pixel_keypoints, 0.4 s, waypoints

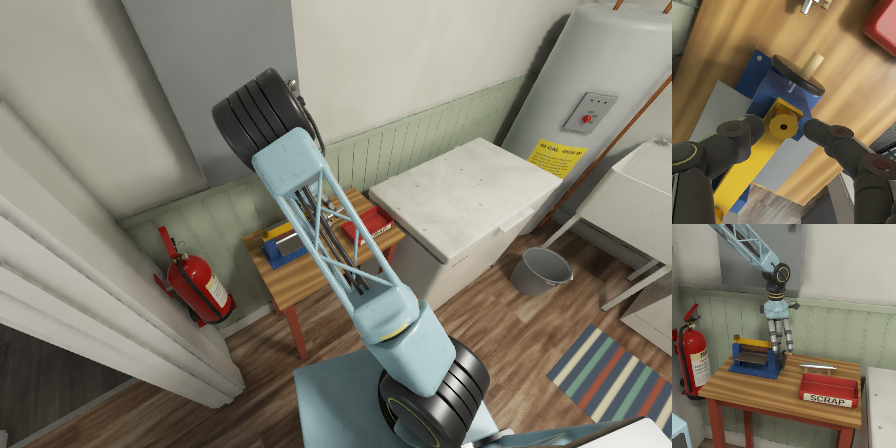R -121 -47 1052, -1 67 74, 90 33 -29, 35, tips 0 -30 176, 30 124 157, 0 28 178, -30 124 157. Camera 916, 0 -67 -75

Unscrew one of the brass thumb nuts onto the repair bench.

R467447501467476506471487495t500505500i500499501m500495500r500500500
